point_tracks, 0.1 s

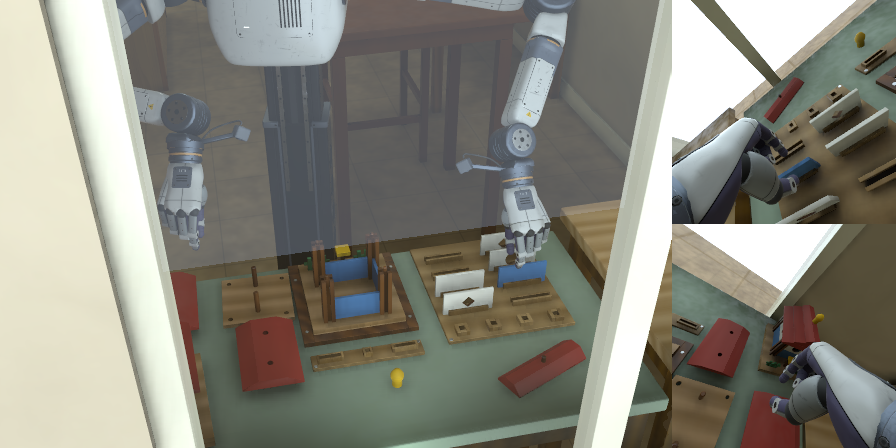R -253 24 1488, 4 82 58, -7 58 -81, 11, tips 15 28 125, 15 65 125, 6 43 74, -10 40 66, -21 39 59. L 353 62 1610, 4 82 57, -17 -56 81, 17, tips 15 -24 124, 15 -69 125, 7 -43 74, -10 -40 66, -21 -39 60. Base. Camera 1066, -4 -82 -57
0: (186.8, 180.6, 1.419)
1: (198.1, 231.4, 1.500)
2: (194.6, 241.5, 1.475)
3: (0.015, 0.028, 0.125)
4: (0.015, 0.065, 0.125)
5: (0.006, 0.043, 0.074)
6: (-0.010, 0.040, 0.066)
7: (-0.021, 0.039, 0.059)
10: (519.5, 203.9, 1.541)
11: (510.6, 249.0, 1.625)
12: (517.2, 260.1, 1.595)
13: (0.015, -0.024, 0.124)
14: (0.015, -0.069, 0.125)
15: (0.007, -0.043, 0.074)
16: (-0.010, -0.040, 0.066)
17: (-0.021, -0.039, 0.060)
base: (0.000, 0.000, 0.000)

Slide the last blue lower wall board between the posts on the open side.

0: (186.9, 180.8, 1.419)
1: (198.1, 231.5, 1.500)
2: (194.6, 241.6, 1.475)
5: (0.006, 0.043, 0.073)
10: (520.0, 205.1, 1.543)
11: (511.2, 250.2, 1.626)
12: (517.9, 261.2, 1.597)
13: (0.015, -0.025, 0.124)
14: (0.015, -0.070, 0.125)
16: (-0.010, -0.040, 0.065)
17: (-0.021, -0.039, 0.059)
